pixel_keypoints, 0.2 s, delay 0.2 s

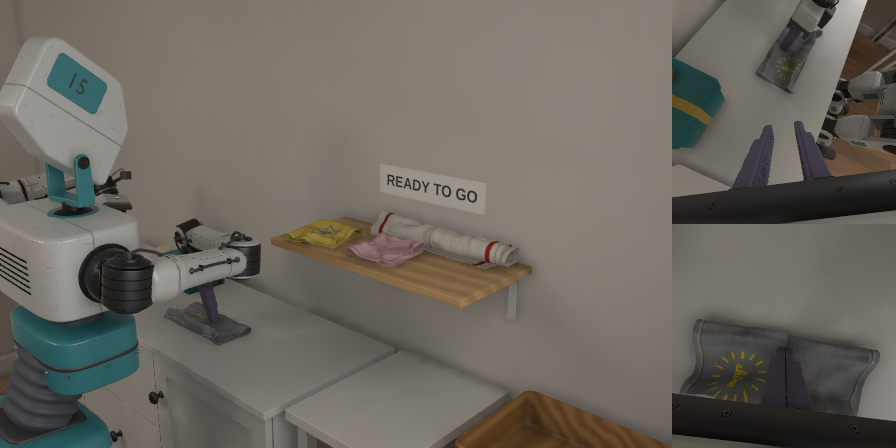R -331 253 1897, 16 89 42, 71 19 -68, 0. L -578 73 1979, 42 90 -8, -22 2 -97, 30. Base. Camera 839, -1 -96 -29

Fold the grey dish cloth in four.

R370580504378634506384638503 L279480500 B500500500
